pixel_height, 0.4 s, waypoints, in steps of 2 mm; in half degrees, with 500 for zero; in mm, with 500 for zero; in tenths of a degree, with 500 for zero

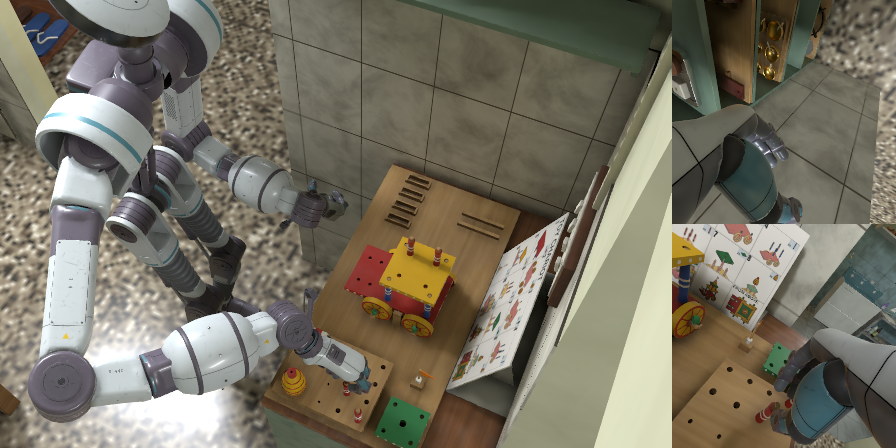R -27 1614 618, 0 100 0, 90 0 -44, 24, tips 22 36 153, 34 80 155, 9 80 154. L -95 1874 1320, -16 34 93, -70 -70 14, 56, tips 22 -19 153, 30 -96 155, 6 -96 154. Base. Camera 2585, -3 84 54, 100 3 0

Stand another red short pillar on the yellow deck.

R345381471500500500500t500500500i500499500m500500500 L322190356t500500500i500500500m500500500 B500500500
